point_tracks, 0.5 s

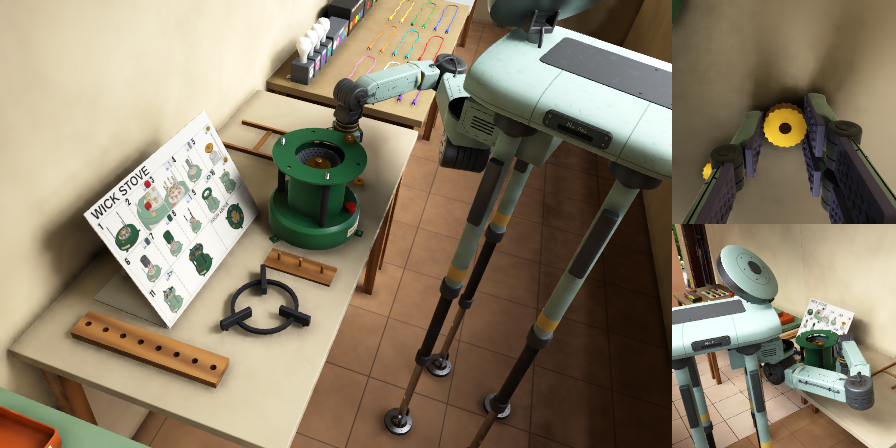R 14 -156 1565, -9 74 67, -34 -65 68, 27. Base. Camera 959, 10 -73 -67
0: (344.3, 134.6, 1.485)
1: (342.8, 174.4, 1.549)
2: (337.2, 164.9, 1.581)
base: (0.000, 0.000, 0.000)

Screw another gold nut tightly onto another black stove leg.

0: (331.6, 109.2, 1.427)
1: (329.8, 148.6, 1.502)
2: (325.5, 145.1, 1.513)
